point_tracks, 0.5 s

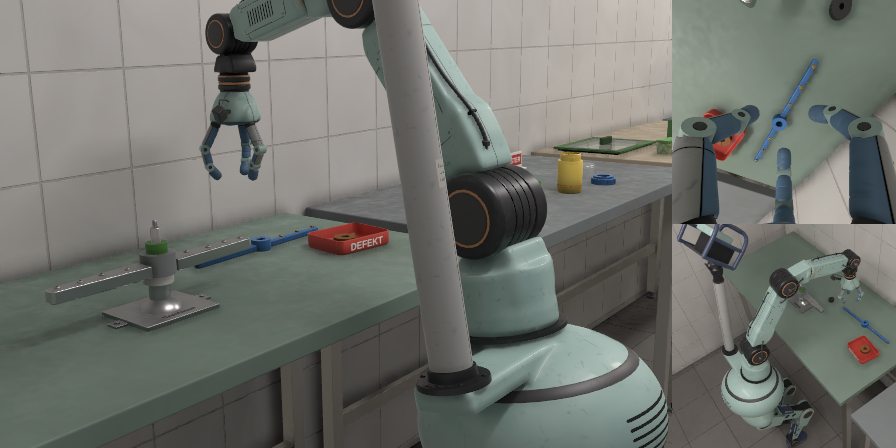R -185 -100 1517, 1 97 22, -76 -14 64, 62, tips 0 -39 146, 34 19 146, -34 20 146. Base. Camera 415, -2 -97 -22
0: (234.2, 105.7, 1.490)
1: (251.9, 172.0, 1.491)
2: (222.4, 167.9, 1.543)
3: (0.000, -0.039, 0.146)
4: (0.034, 0.019, 0.146)
5: (-0.034, 0.020, 0.146)
base: (0.000, 0.000, 0.000)

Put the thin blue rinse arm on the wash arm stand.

0: (254.4, 132.7, 1.584)
1: (271.6, 194.9, 1.585)
2: (242.8, 190.3, 1.637)
3: (0.000, -0.040, 0.146)
